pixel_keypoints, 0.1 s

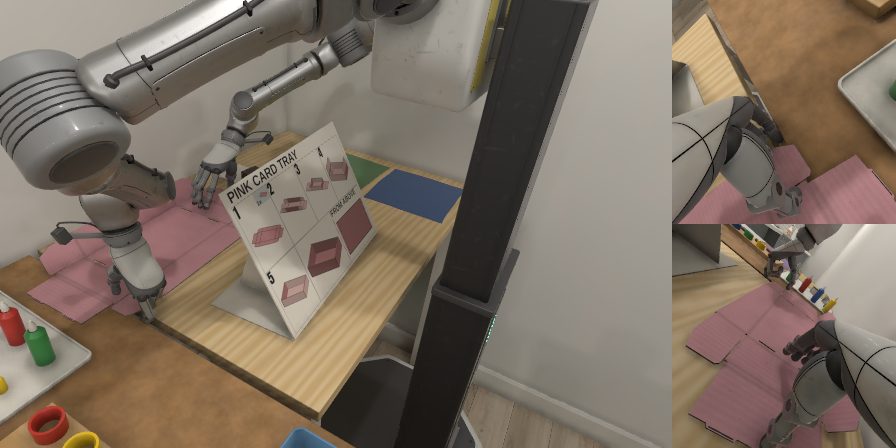R -311 -71 1190, -15 90 41, -43 31 -85, 104, tips 9 -10 133, 25 112 135, 7 112 135, -11 113 131. L -397 156 855, -43 62 65, -75 -65 12, 42, tips 12 -11 131, 16 -91 132, 7 -47 80, -11 -44 71. Base. Camera 630, 7 -84 -54

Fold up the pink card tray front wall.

R386396502398452501368469501t500499500i500500500r500500500 L300567505281603504301633505t500500500i501500500m500500500r500500500 B500500500
